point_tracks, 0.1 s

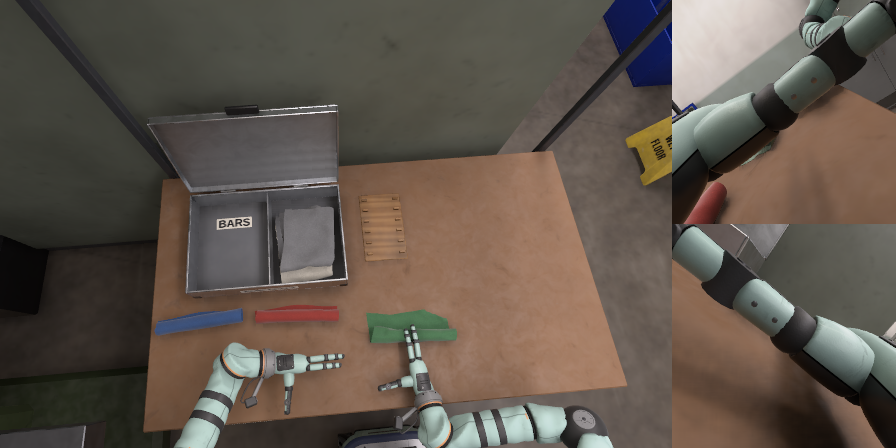R 179 351 1011, -23 -11 97, 4 -99 -11, 81, tips 103 3 28, 22 121 81, 4 130 84. L -53 360 950, 51 42 75, -85 38 36, 81, tips 103 -4 28, 23 -121 81, 4 -129 85. Base. Camera 1891, 0 -35 -94
0: (424.2, 380.1, 0.895)
1: (402.1, 375.1, 1.016)
2: (404.5, 338.4, 1.006)
3: (0.103, 0.003, 0.028)
4: (0.022, 0.121, 0.081)
5: (0.004, 0.130, 0.084)
10: (283.8, 361.9, 0.859)
11: (296.7, 374.1, 0.968)
12: (330.7, 364.2, 0.931)
13: (0.103, -0.004, 0.028)
14: (0.023, -0.121, 0.081)
15: (0.004, -0.129, 0.085)
base: (0.000, 0.000, 0.000)

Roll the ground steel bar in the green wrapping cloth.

0: (423.2, 373.8, 0.902)
1: (401.4, 369.8, 1.023)
2: (403.8, 333.2, 1.012)
4: (0.022, 0.120, 0.082)
5: (0.003, 0.129, 0.085)
10: (283.8, 361.7, 0.860)
11: (296.7, 373.9, 0.968)
12: (330.7, 364.0, 0.932)
14: (0.023, -0.120, 0.081)
15: (0.004, -0.129, 0.086)
